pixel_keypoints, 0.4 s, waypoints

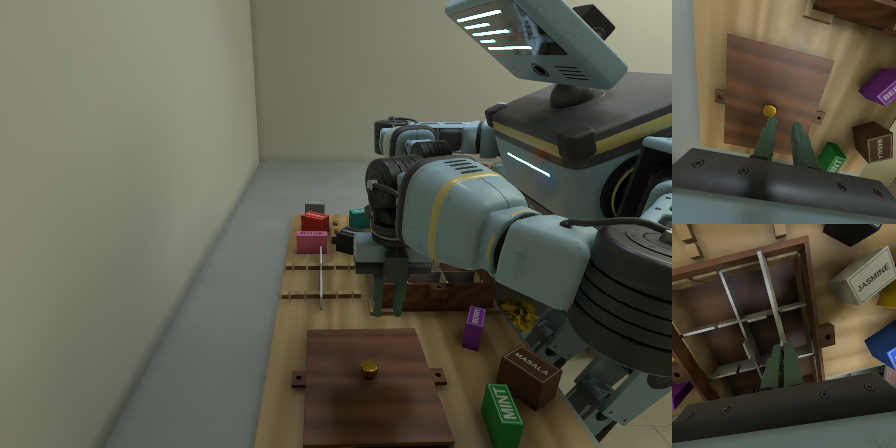R 199 41 963, -2 88 47, -4 -47 88, 3. L 82 132 641, -2 92 39, 100 0 4, 21. Base. Camera 511, 2 -92 -39

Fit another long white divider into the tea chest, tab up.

R587454512583529500580520508 L556521499563622500537622500 B500500500
